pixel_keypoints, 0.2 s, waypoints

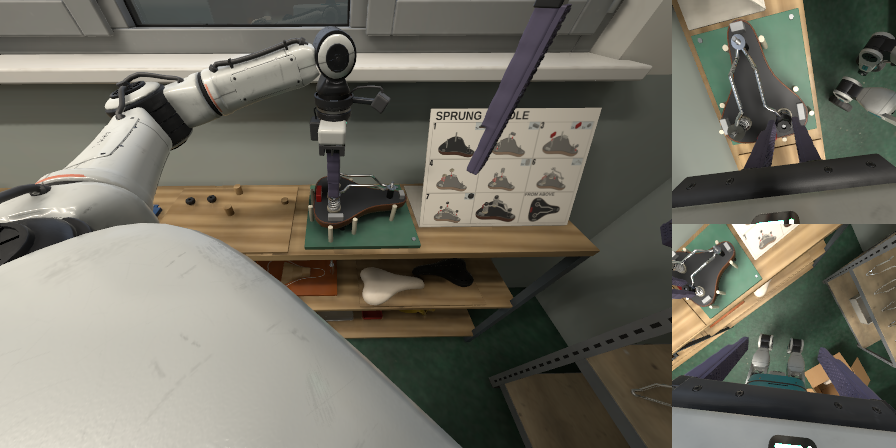R 194 -31 188, 0 69 73, 75 48 -46, 128. L -5 -88 538, 0 69 72, -5 72 -69, 30. Base. Camera 468, 0 -69 -73

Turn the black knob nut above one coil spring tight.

R893133499 L497372501502453503493436497
